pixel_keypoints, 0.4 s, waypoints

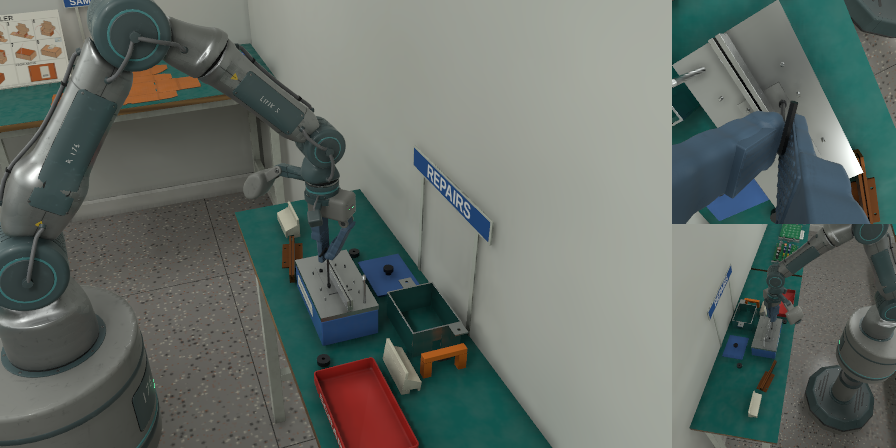R -19 61 1286, 4 84 54, -88 -23 42, 3. Base. Camera 898, -3 -85 -53

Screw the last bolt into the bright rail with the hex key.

R488466499494545500487542498
